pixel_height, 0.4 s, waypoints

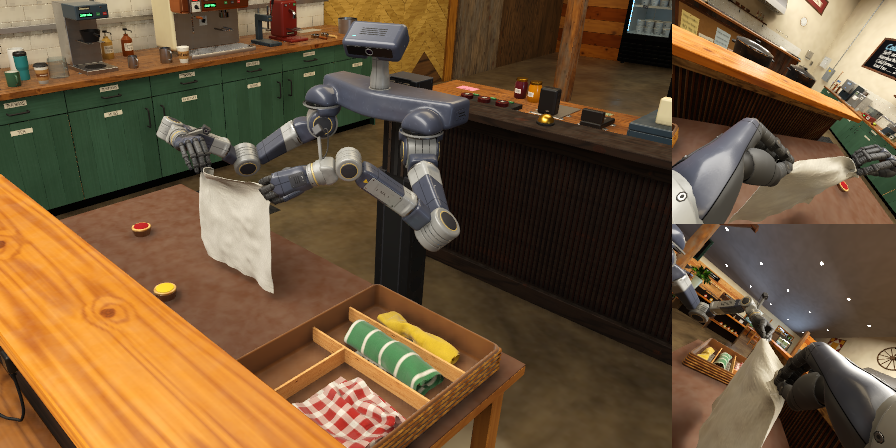R -379 637 1657, 41 69 -60, 39 -72 -57, 0, tips 14 48 121, 22 52 125, 3 55 125, -13 48 122, -28 50 109. L -185 601 1457, -66 42 62, 68 -1 73, 0, tips 14 -42 124, 21 -48 125, 2 -48 126, -13 -47 121, -27 -49 109. Base. Camera 964, 0 44 90, 100 0 0

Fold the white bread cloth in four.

R199175309500501501500t504518491i498487494m501491496r500500500l500500500 L257191345499500500501t505474488i499517492m503509495r500500500l500500500 B500500500
